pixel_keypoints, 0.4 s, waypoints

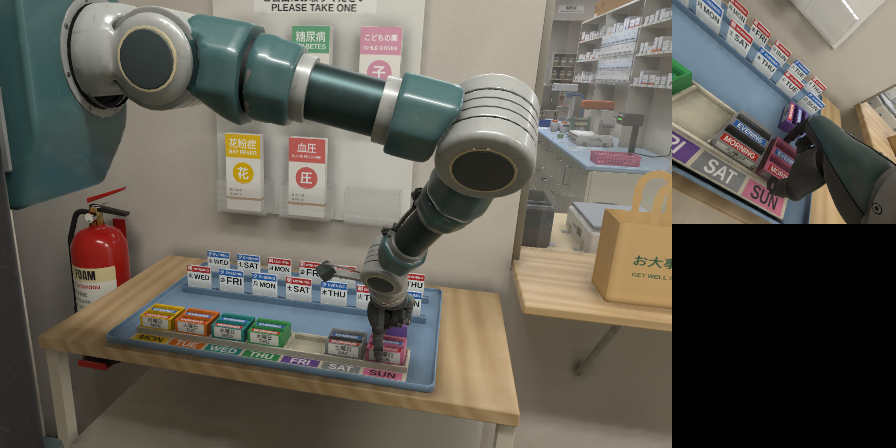R 83 218 959, -1 95 30, 20 -29 94, 38, tips 15 11 125, 15 84 126, 6 45 63, -10 43 56, -22 42 50. Base. Camera 527, 3 -96 -28

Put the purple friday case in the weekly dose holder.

R547571499542673496547649502t500495500i500504500m500499508r500498508l500498506 B500500500
